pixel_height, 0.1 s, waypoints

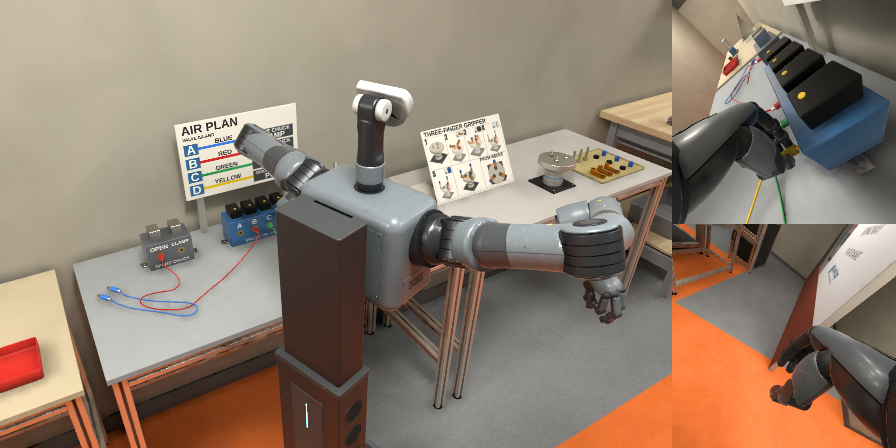R 605 821 968, 4 100 3, 45 1 -89, 30, tips 17 23 123, 26 70 124, 6 70 124, -13 40 66. L -176 1015 1675, 2 100 4, 85 -3 53, 9, tips 16 -33 124, 25 -58 125, 6 -58 125, -14 -43 56. Base. Camera 1075, 0 52 85, 100 0 0

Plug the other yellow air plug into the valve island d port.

R598309254500501501501t500499500i500500500m500500500r500500500 L285220060500500500491t503480493i499509497m500509496r500501501 B500500500
